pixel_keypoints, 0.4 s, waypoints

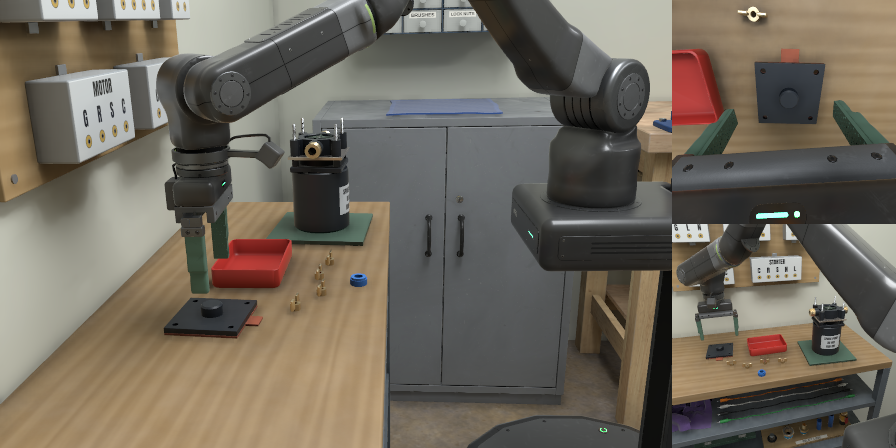R -159 53 843, 3 95 30, -4 30 -95, 110. Camera 370, -3 -95 -30

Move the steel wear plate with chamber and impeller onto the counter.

R400269568393392555422416577
